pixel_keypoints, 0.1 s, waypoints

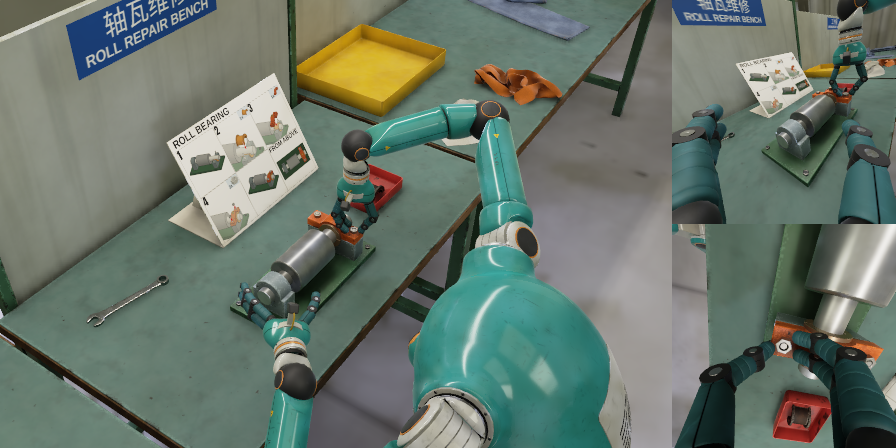R 44 5 1775, -2 76 65, -95 -21 22, 19, tips 0 -19 146, 12 17 147, -12 17 147. L -112 143 1475, -18 -58 79, 96 9 28, 126, tips 0 75 145, 12 -74 147, -12 -74 147. Base. Camera 1258, 2 -76 -65

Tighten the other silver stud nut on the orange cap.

R519444501527505500508500501t500500500i500500500m500499499 L451668500 B500500499
